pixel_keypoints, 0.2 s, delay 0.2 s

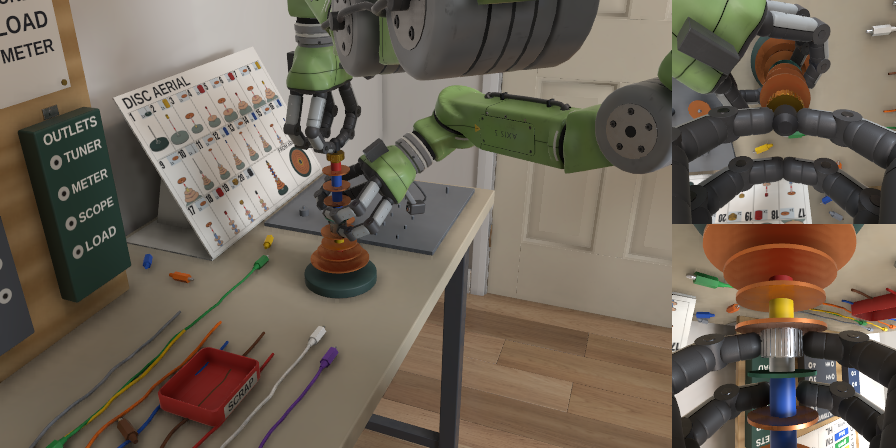R -14 -4 955, -79 62 -2, 33 40 -85, 21, tips 18 -19 131, 18 18 131, -18 15 130, -18 -15 130. L -17 -106 924, 5 90 44, -53 40 -75, 10, tips 18 13 131, 18 -13 131, -18 -6 131, -18 6 131. Base. Camera 520, -4 -90 -44

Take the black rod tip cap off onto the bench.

R553420500485488498493502502t500501499i500498499m500500500r500500500 L483254497484383501491377494t500480486i500527478m500528476r500472476 B500500500
